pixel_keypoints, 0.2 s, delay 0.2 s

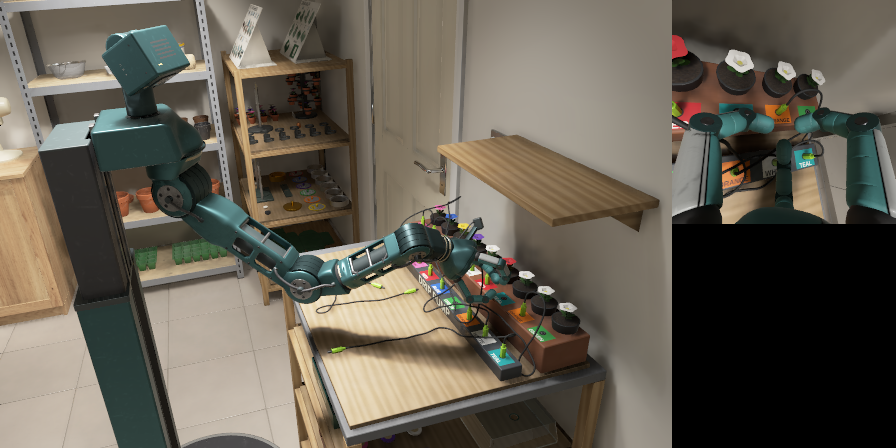R 365 140 1204, 83 56 5, -20 37 -90, 26, tips 0 -21 136, 19 11 136, -18 11 137. Base. Camera 808, -5 -90 -43

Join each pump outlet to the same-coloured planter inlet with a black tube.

R613545508657579506661590498t500500499i500500500m500500500
